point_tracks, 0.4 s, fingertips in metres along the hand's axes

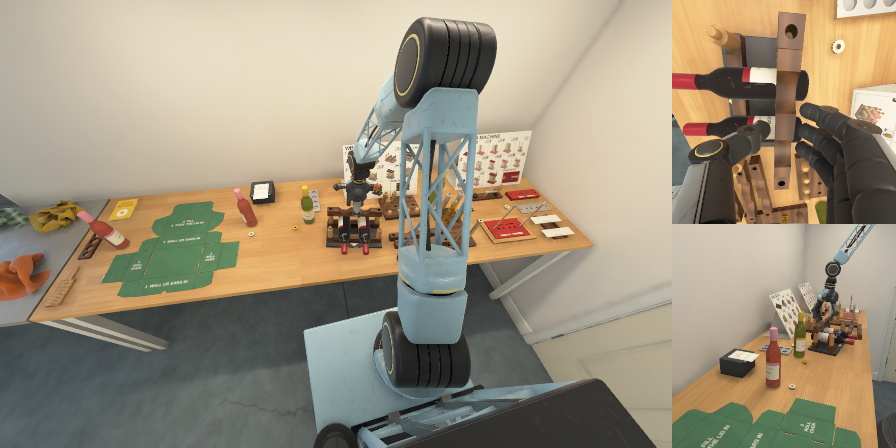R 90 -76 1040, -1 56 83, 2 -83 56, 37, tips 0 -31 175, 30 29 178, 0 29 178, -30 28 178. Base. Camera 921, 0 -62 -78
0: (356.6, 188.9, 0.941)
1: (354.5, 211.5, 1.024)
2: (354.2, 202.0, 1.056)
3 thumb: (0.000, -0.031, 0.175)
4 index: (0.030, 0.029, 0.178)
5 middle: (0.000, 0.029, 0.178)
6 ring: (-0.030, 0.028, 0.178)
base: (0.000, 0.000, 0.000)

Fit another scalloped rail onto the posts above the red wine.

0: (372.6, 191.6, 0.893)
1: (370.3, 214.8, 0.978)
2: (369.1, 204.3, 1.010)
3 thumb: (0.000, -0.032, 0.175)
5 middle: (0.000, 0.030, 0.178)
6 ring: (-0.030, 0.029, 0.178)
